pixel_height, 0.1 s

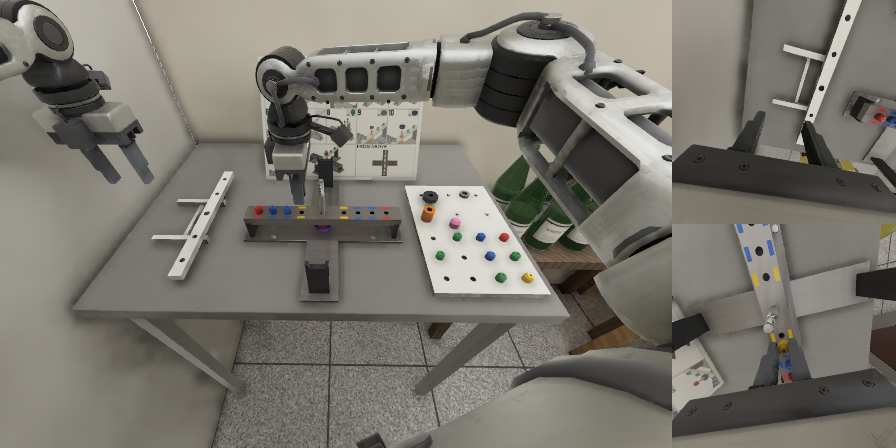R -72 320 385, 0 100 -1, -1 -1 -100, 15. L -374 271 378, 0 100 0, 100 0 -1, 52. Base. Head -20 46. Camera 419, 0 72 69, 100 0 0

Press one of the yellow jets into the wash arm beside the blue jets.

R299197087501500500485 L128175148
